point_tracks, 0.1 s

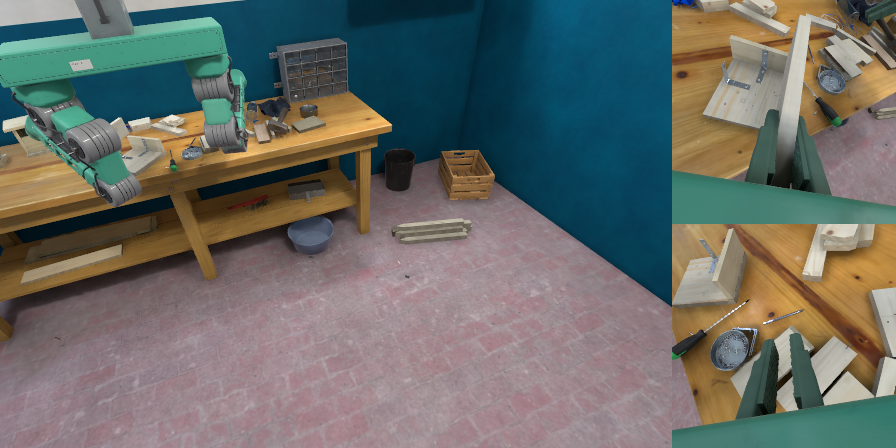R -638 -551 1744, -73 48 49, 9 -64 76, 15. L -960 -351 1446, 25 -7 97, 96 13 -24, 14. Base. Camera 1604, -5 -77 -64
0: (220.6, 96.6, 1.686)
1: (205.5, 113.8, 1.731)
2: (208.1, 111.0, 1.757)
10: (74.2, 132.7, 1.330)
11: (105.7, 138.3, 1.442)
12: (99.1, 137.7, 1.450)
base: (0.000, 0.000, 0.000)

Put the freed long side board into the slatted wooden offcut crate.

0: (220.8, 96.4, 1.686)
1: (205.8, 113.6, 1.731)
2: (208.3, 110.8, 1.758)
10: (74.6, 132.6, 1.330)
11: (104.7, 138.1, 1.444)
12: (100.8, 137.7, 1.448)
base: (0.013, -0.039, -0.086)
